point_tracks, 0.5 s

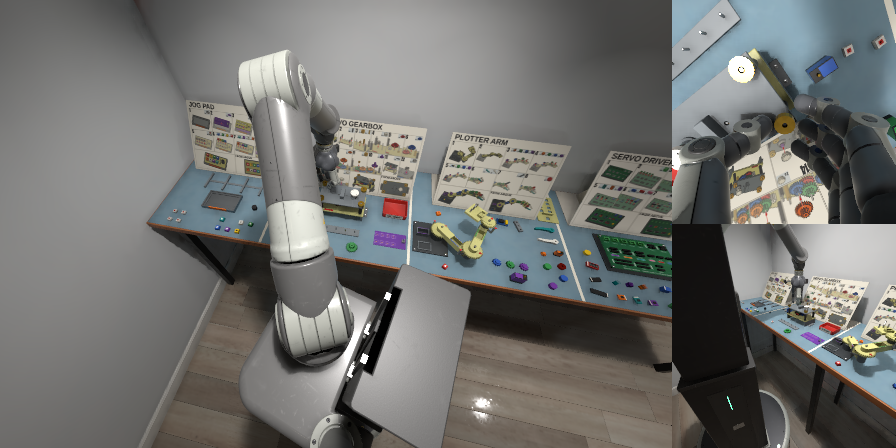R -43 -175 1032, -2 54 84, -66 -64 40, 30, tips 0 -26 176, 30 19 177, 0 27 179, -30 20 177. Base. Head -64 56. Camera 873, 0 -56 -83
0: (324.0, 157.7, 0.931)
1: (328.5, 183.6, 1.022)
2: (320.6, 176.6, 1.042)
3: (0.000, -0.026, 0.176)
4: (0.030, 0.019, 0.177)
5: (0.000, 0.027, 0.179)
6: (-0.030, 0.020, 0.177)
base: (0.000, 0.000, 0.000)
head: (-1.117, 0.976)

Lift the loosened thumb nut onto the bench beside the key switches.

0: (323.5, 157.8, 0.931)
1: (326.7, 184.2, 1.020)
2: (322.0, 176.0, 1.044)
3: (0.000, -0.027, 0.176)
4: (0.030, 0.024, 0.177)
5: (0.000, 0.025, 0.178)
6: (-0.030, 0.025, 0.178)
